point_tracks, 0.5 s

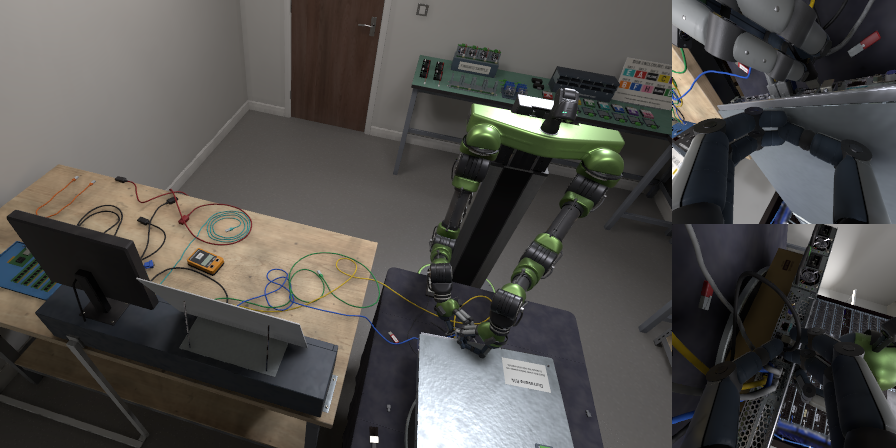R 457 392 1354, 49 76 -43, 46 -64 -61, 2, tips 0 -9 143, 12 15 146, -12 5 144. L 423 409 1300, -59 52 62, 64 77 -3, 0, tips 0 3 127, 12 -6 128, -12 -5 130. Base. Camera 2107, 8 -70 -70
0: (445.1, 306.4, 1.405)
1: (464.1, 337.2, 1.360)
2: (468.4, 334.2, 1.347)
3: (0.000, -0.009, 0.143)
4: (0.012, 0.015, 0.146)
5: (-0.012, 0.005, 0.144)
10: (491.8, 333.1, 1.226)
11: (463.5, 347.7, 1.300)
12: (459.6, 343.1, 1.300)
13: (0.000, 0.003, 0.127)
14: (0.012, -0.006, 0.128)
15: (-0.012, -0.005, 0.130)
base: (0.000, 0.000, 0.000)

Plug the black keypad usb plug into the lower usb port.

0: (443.0, 306.8, 1.397)
1: (462.2, 337.6, 1.357)
2: (466.3, 334.9, 1.345)
3: (0.000, 0.000, 0.138)
4: (0.012, 0.014, 0.146)
5: (-0.012, -0.014, 0.133)
10: (491.1, 334.0, 1.232)
11: (463.1, 348.4, 1.306)
12: (459.2, 343.8, 1.307)
13: (0.000, -0.005, 0.123)
14: (0.012, 0.004, 0.125)
15: (-0.012, 0.003, 0.125)
